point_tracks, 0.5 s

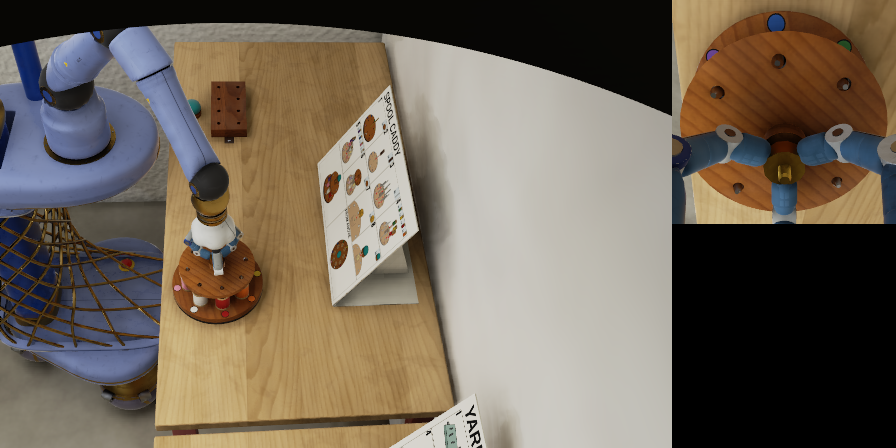R -252 77 1732, -6 63 78, 95 28 -15, 21, tips 0 -19 132, 17 9 131, -16 9 132. Base. Camera 1512, 7 -62 -78
0: (212.1, 223.8, 1.639)
1: (206.3, 256.6, 1.735)
2: (224.5, 262.2, 1.729)
3: (0.000, -0.019, 0.132)
4: (0.017, 0.009, 0.131)
5: (-0.016, 0.009, 0.132)
base: (0.000, 0.000, 0.000)

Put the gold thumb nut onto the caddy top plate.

0: (212.3, 224.1, 1.640)
1: (215.2, 254.8, 1.741)
2: (215.6, 264.8, 1.725)
3: (0.000, -0.015, 0.130)
4: (0.009, 0.005, 0.128)
5: (-0.008, 0.005, 0.127)
